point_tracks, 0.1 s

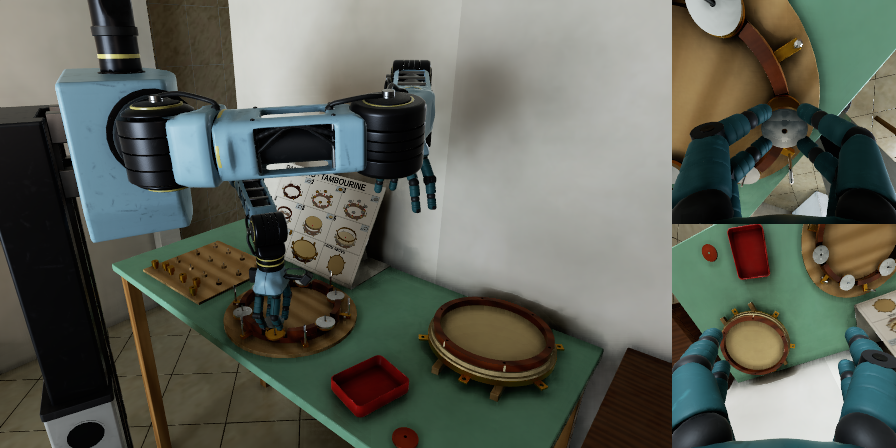R 136 -59 894, 0 92 38, -46 -34 82, 112, tips 19 -66 131, 19 66 131, -19 66 131, -19 -66 131. L -139 214 1009, 0 93 38, -21 37 -91, 23, tips 19 20 130, 19 -19 130, -19 -20 130, -19 21 130. Base. Camera 651, 0 -92 -38
0: (406.4, 133.4, 0.849)
1: (423.4, 203.4, 0.840)
2: (384.5, 184.7, 0.948)
3: (0.019, -0.066, 0.131)
4: (0.019, 0.066, 0.131)
5: (-0.019, 0.066, 0.131)
6: (-0.019, -0.066, 0.131)
10: (270.2, 270.8, 0.964)
11: (270.0, 323.3, 0.990)
12: (276.3, 312.6, 1.028)
13: (0.019, 0.020, 0.130)
14: (0.019, -0.019, 0.130)
15: (-0.019, -0.020, 0.130)
16: (-0.019, 0.021, 0.130)
base: (0.000, 0.000, 0.000)

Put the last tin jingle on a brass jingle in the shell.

0: (406.3, 133.4, 0.849)
1: (423.3, 203.4, 0.840)
2: (384.5, 184.7, 0.948)
10: (270.8, 273.0, 0.966)
11: (271.8, 323.3, 0.999)
12: (275.8, 316.4, 1.024)
13: (0.018, 0.013, 0.128)
14: (0.020, -0.005, 0.125)
15: (-0.018, -0.009, 0.127)
16: (-0.018, 0.006, 0.124)
